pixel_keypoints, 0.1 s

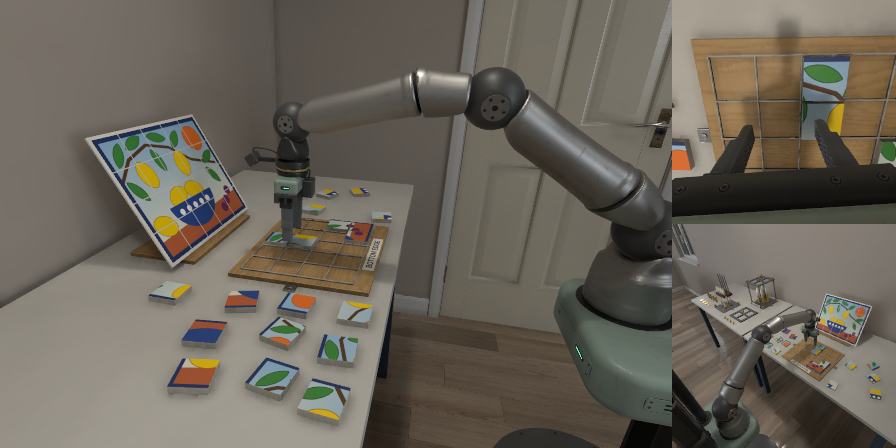R -94 9 869, -4 92 38, 16 -37 92, 66. Base. Camera 415, 2 -92 -38

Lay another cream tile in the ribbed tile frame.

R444435437438533437448507443 B500500500
